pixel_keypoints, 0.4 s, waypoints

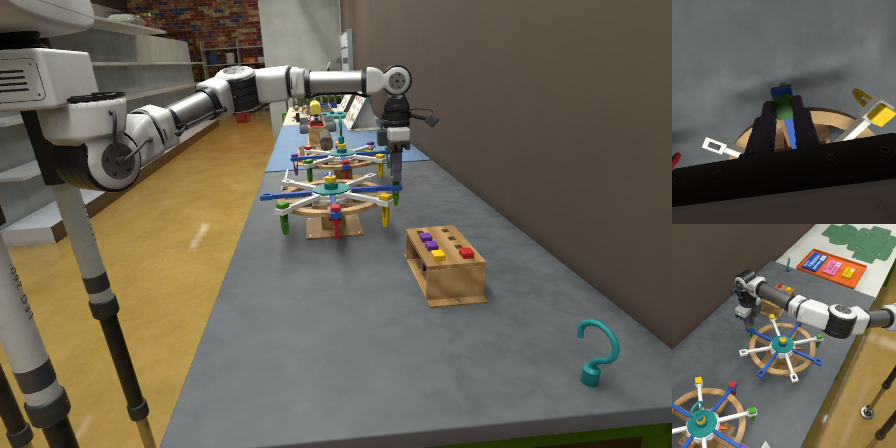R 148 -120 1043, 5 93 36, 4 36 -93, 19. Base. Camera 402, -6 -93 -36

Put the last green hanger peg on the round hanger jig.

R559360505558431496560434513 B500500500
